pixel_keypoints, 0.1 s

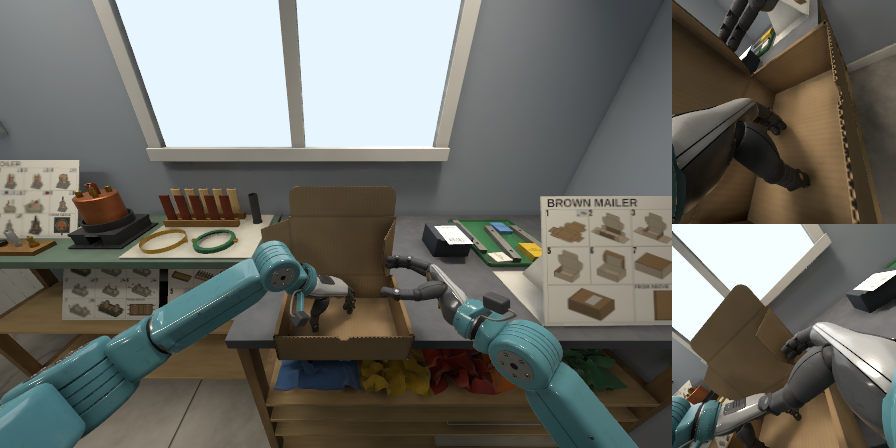R 111 104 455, -95 -7 31, 31 -46 83, 76, tips 15 1 124, 21 93 126, 4 91 126. L -8 218 525, 1 87 49, -83 28 -49, 77, tips 15 -1 124, 21 -92 125, 4 -93 125. Base. Head 0 29. Camera 1260, 0 -88 -48

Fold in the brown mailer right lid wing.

R596587515528585564542548535t500500500i500498500m500500500 L494589516476663507512631514t506501500i500500500m500496501 B500500500
